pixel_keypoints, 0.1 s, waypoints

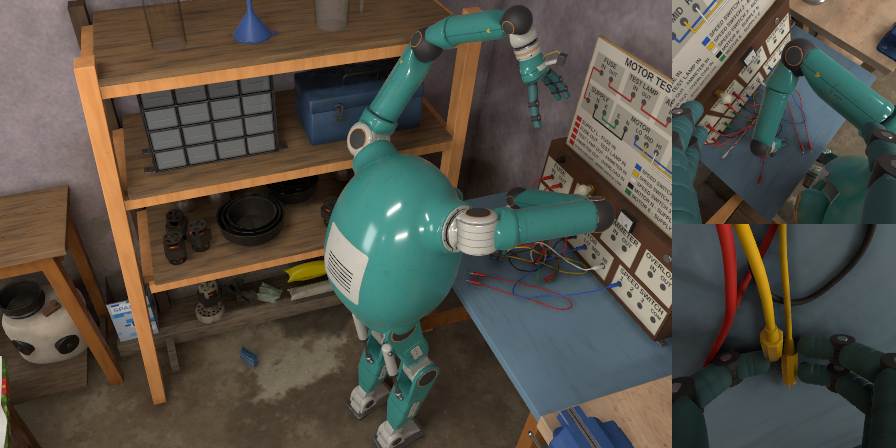R 533 102 1930, -11 77 63, -28 58 -76, 20, tips 0 -19 131, 12 18 130, -12 18 131. L 533 -288 1448, 47 80 38, -60 60 -52, 126, tips 0 75 145, 12 -74 147, -12 -74 147. Base. Camera 1350, 0 -75 -66

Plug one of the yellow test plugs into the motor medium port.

R669503500659540498658549502t500501499i500499500m500493500 L695262501 B500500500
